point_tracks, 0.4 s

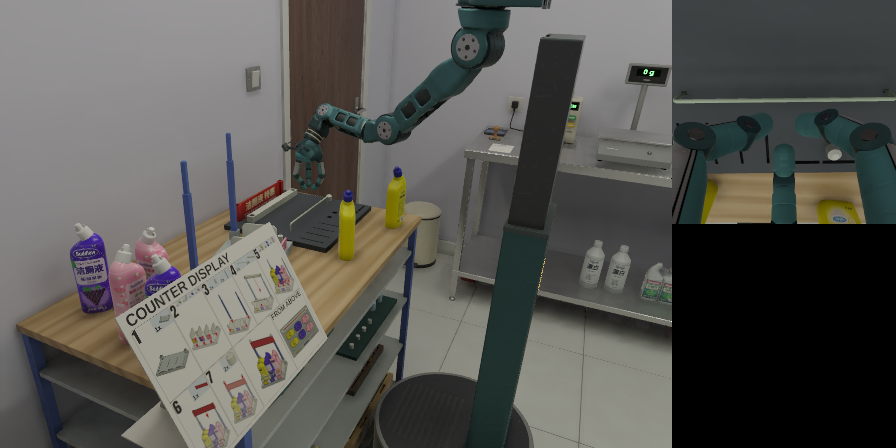R -93 -133 1719, -3 91 42, 82 -21 53, 21, tips 0 -19 152, 16 9 152, -16 9 152. Base. Camera 718, 2 -91 -41
0: (308.2, 150.0, 1.669)
1: (302.7, 185.1, 1.708)
2: (312.9, 183.0, 1.730)
3: (0.000, -0.019, 0.152)
4: (0.016, 0.009, 0.152)
5: (-0.016, 0.009, 0.152)
base: (0.000, 0.000, 0.000)

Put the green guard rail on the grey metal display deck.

0: (308.3, 161.7, 1.686)
1: (302.8, 196.2, 1.725)
2: (313.0, 194.0, 1.747)
3: (0.000, -0.018, 0.153)
4: (0.017, 0.009, 0.152)
